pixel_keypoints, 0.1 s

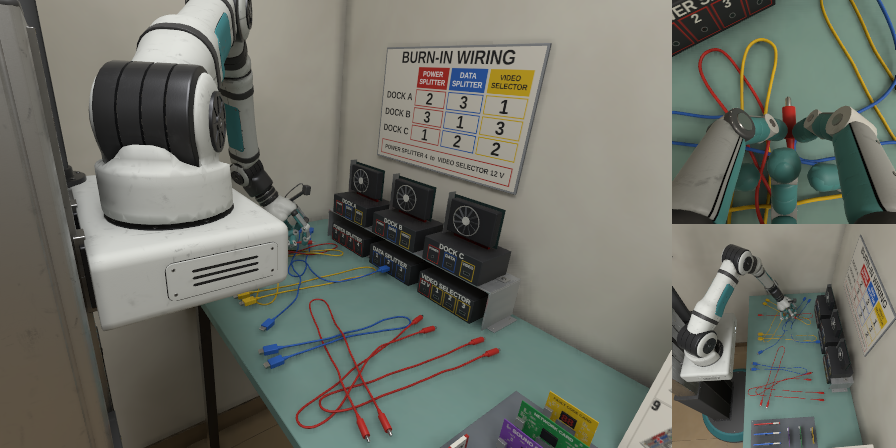R -96 49 1093, 55 76 36, -61 65 -45, 22, tips 0 -9 143, 16 3 141, 16 22 108, 13 -17 93, -26 -9 108. Base. Camera 1305, 6 -93 -36

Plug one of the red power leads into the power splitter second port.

R452478528477516539474526543t500509494i486491493m500500500r500500500l500500500 B500500500
